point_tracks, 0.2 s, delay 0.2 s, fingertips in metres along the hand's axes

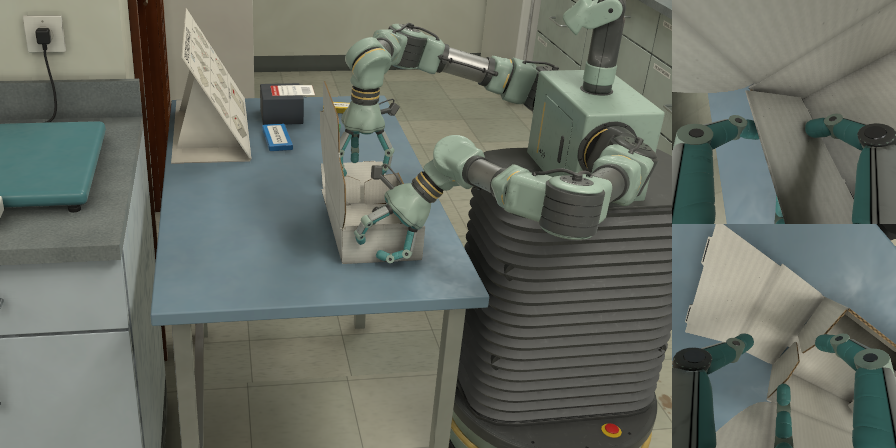R 51 -127 1840, -6 89 46, 19 46 -87, 78, tips 0 -47 146, 40 25 146, -41 23 146. L 61 42 1636, -68 68 27, -15 -49 86, 47, tips 0 34 135, 26 -15 134, -26 -15 134. Base. Camera 867, 3 -87 -49
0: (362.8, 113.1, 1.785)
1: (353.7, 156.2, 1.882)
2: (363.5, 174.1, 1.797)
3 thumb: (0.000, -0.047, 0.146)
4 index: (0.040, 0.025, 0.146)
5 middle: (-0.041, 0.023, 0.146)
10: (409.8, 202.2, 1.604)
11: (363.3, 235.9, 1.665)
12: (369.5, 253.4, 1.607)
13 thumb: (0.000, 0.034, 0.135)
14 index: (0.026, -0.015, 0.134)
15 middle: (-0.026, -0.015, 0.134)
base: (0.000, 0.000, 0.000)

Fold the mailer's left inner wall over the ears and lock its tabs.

0: (362.7, 120.5, 1.790)
1: (352.8, 161.5, 1.891)
2: (362.7, 181.7, 1.804)
3 thumb: (0.000, -0.046, 0.147)
4 index: (0.045, 0.026, 0.149)
5 middle: (-0.043, 0.024, 0.148)
10: (407.8, 203.8, 1.602)
11: (362.4, 240.1, 1.655)
12: (366.7, 252.6, 1.613)
13 thumb: (0.000, 0.027, 0.132)
14 index: (0.015, -0.009, 0.129)
15 middle: (-0.015, -0.008, 0.129)
